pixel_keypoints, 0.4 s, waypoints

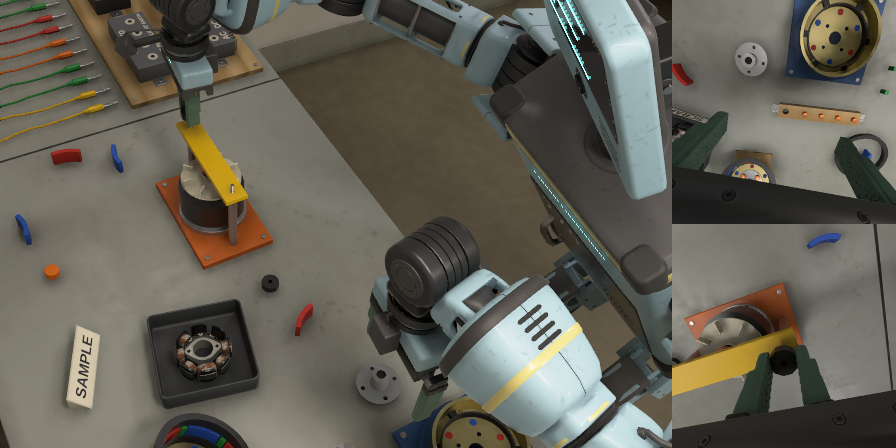R -231 -179 1245, -9 63 77, -41 -73 55, 25. L 74 169 929, -10 64 77, 40 73 -55, 110. Base. Camera 1029, 9 -64 -76

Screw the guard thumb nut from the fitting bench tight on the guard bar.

R350246505357346508350327502 L579628500
